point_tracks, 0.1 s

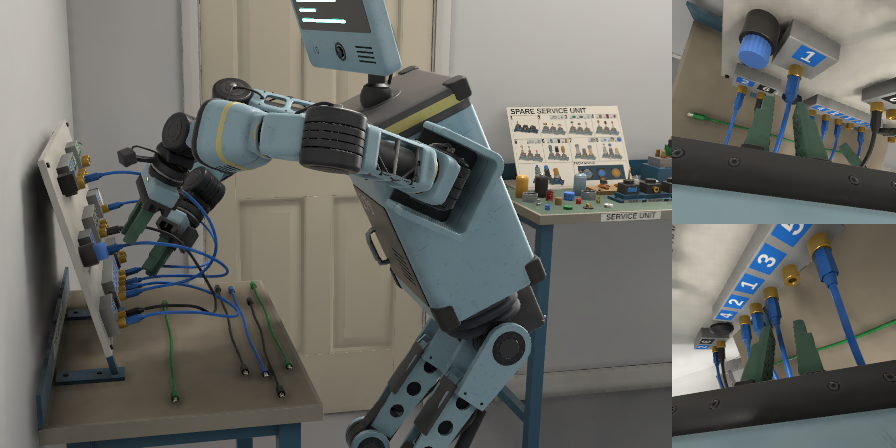R -380 90 1868, -47 80 -36, 4 43 90, 21. L -367 17 1626, -54 81 22, -31 -44 85, 21. Base. Camera 674, 1 -97 -23
0: (181.0, 220.0, 1.912)
1: (147.7, 263.1, 1.850)
2: (152.1, 270.8, 1.887)
10: (162.7, 177.0, 1.599)
11: (127.9, 227.2, 1.643)
12: (130.6, 237.5, 1.608)
base: (0.000, 0.000, 0.000)

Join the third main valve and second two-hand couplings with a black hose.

0: (200.4, 218.1, 1.918)
1: (165.2, 262.3, 1.870)
2: (171.7, 268.7, 1.908)
10: (181.5, 173.4, 1.600)
11: (144.2, 226.0, 1.632)
12: (150.3, 235.4, 1.598)
